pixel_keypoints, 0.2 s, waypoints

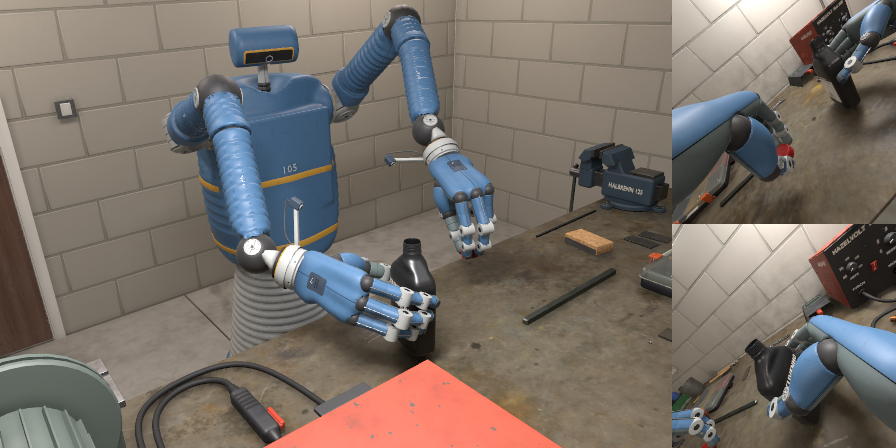R 145 129 1108, 91 16 39, 32 34 -88, 110, tips 25 7 198, 36 143 200, 7 144 199, -22 142 193. L 306 51 1319, 21 97 15, -28 -9 95, 28, tips 26 -48 197, 42 -100 199, 11 -104 200, -19 -69 90. Camera 1594, -5 -92 -38

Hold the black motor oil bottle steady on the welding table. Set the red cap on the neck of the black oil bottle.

R525569531565562524590598539t503528499i500486500m501490499r500495500 L615439498624514488632514499t501475493i498509497m499515495r500500500
